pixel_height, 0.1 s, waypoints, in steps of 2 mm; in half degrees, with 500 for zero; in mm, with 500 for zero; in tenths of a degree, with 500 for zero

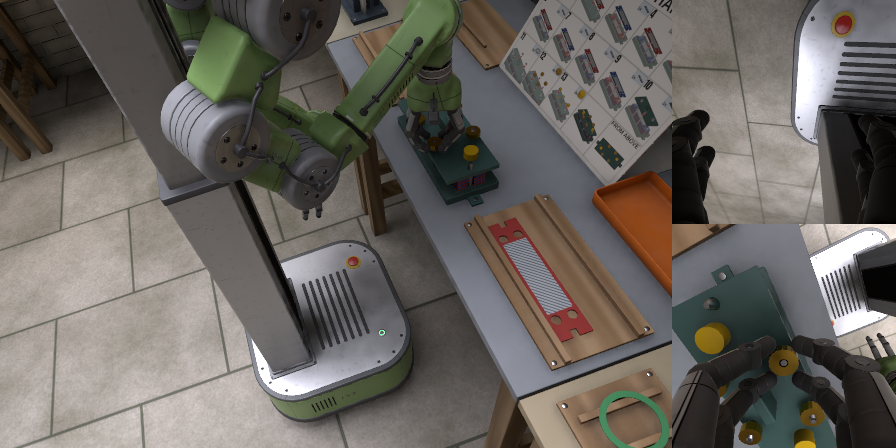R 80 709 731, 0 100 0, -100 0 9, 13, tips 19 -14 147, 18 15 147, -18 15 147, -18 -15 147. L -251 1076 952, -27 96 5, 28 12 -95, 126, tips 18 74 147, 18 -74 147, -18 -74 147, -18 74 147. Base. Camera 1601, -12 78 61, 99 15 0

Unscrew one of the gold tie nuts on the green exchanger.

R433141442500614500487t500508500i500493500m500491500r500508500 L304193262 B501500500
